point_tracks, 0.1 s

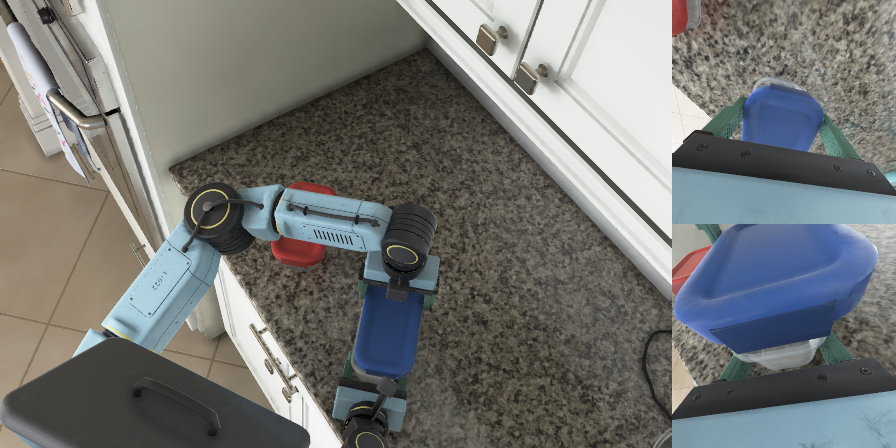R 70 241 1237, 16 -52 84, 98 19 -7, 77. L 99 123 1209, -3 52 86, 98 17 -7, 97. Camera 1198, 4 -52 -85
0: (367.2, 414.1, 1.137)
1: (348.2, 356.7, 1.241)
2: (403.5, 368.3, 1.234)
10: (401.5, 262.5, 1.106)
11: (428.3, 302.1, 1.205)
12: (359.7, 289.5, 1.213)

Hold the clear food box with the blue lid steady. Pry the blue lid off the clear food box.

0: (367.2, 414.6, 1.139)
1: (351.0, 358.2, 1.243)
2: (400.6, 368.7, 1.237)
10: (417.1, 269.1, 1.101)
11: (439.9, 304.6, 1.203)
12: (376.2, 299.0, 1.205)
